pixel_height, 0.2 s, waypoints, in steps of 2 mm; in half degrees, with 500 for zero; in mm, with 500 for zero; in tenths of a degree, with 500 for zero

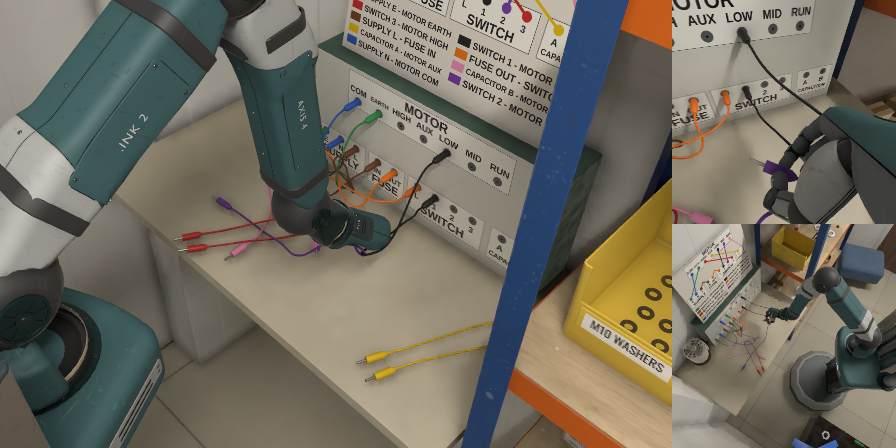R 36 805 802, -19 81 55, 97 22 1, 0, tips 18 35 107, 19 55 108, 6 45 63. Base. Camera 1717, 1 70 72, 100 -1 0

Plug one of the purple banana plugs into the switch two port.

R376247457505534521501t502519488i504482488m500500500 B500500500
